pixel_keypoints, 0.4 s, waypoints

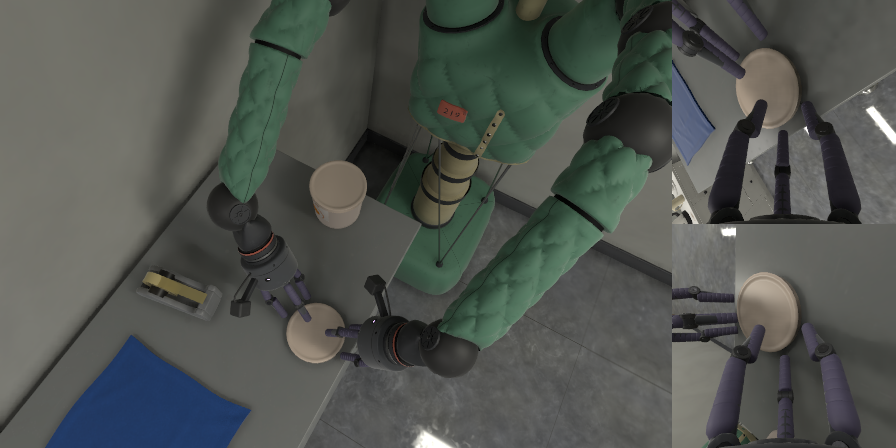R -70 153 803, 36 74 57, -93 32 16, 49. L 15 206 781, -55 17 82, 66 -51 55, 46. Camera 824, 1 -41 -91

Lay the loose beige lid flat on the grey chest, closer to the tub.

R439562502483621502451636501 L544669511512648507490680512
